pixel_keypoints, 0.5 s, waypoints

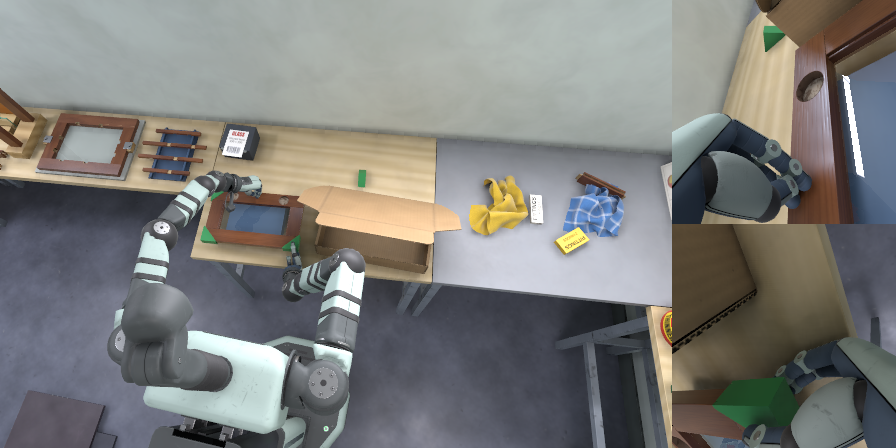R -146 81 1436, -18 -90 39, 4 39 92, 29, tips 14 15 105, 19 56 105, 7 57 105, -9 36 47. L -283 -105 1498, 6 36 93, -88 46 -12, 0, tips 12 -42 99, 19 -34 102, 5 -31 100, -8 -35 51. Base. Camera 1397, -4 -38 -92

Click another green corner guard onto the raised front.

R463597475456541470459550482t499495500i501512500m499513500r500498508 L411430490417456490422452491t494503500i506493503m495490506r500500500 B500500500
